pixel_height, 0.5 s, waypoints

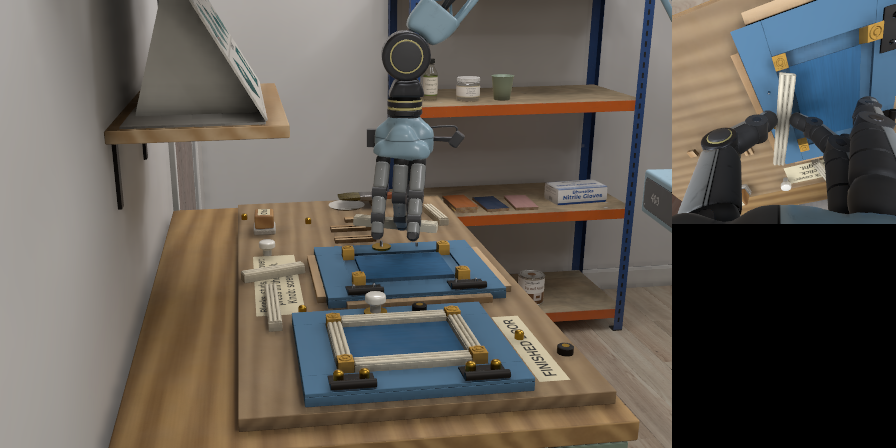R 113 405 1353, -1 100 -3, -21 -3 -98, 15, tips 0 -21 175, 30 103 174, 0 17 178, -30 95 176. Base. Camera 507, 0 30 95, 100 1 0

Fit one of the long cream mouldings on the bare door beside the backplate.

R404225085500462500485t500508498i500505496m500487496r500500500 B500500500
